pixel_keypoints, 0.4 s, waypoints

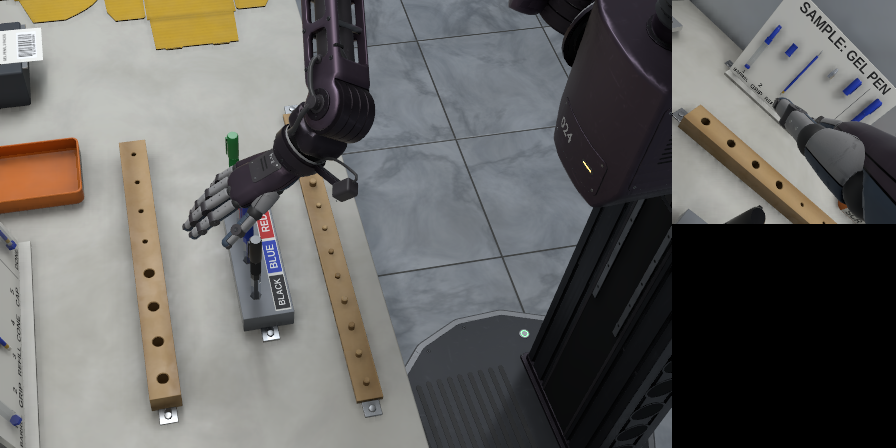R -98 3 1192, -6 60 79, -97 14 -18, 25, tips 56 82 64, 22 117 86, 4 123 92, -15 112 91, -33 88 84. Base. Camera 1146, 6 -60 -80

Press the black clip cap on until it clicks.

R420408500428501498412504502t484479511i492442523m499429503r504444506l504479505 B500500500
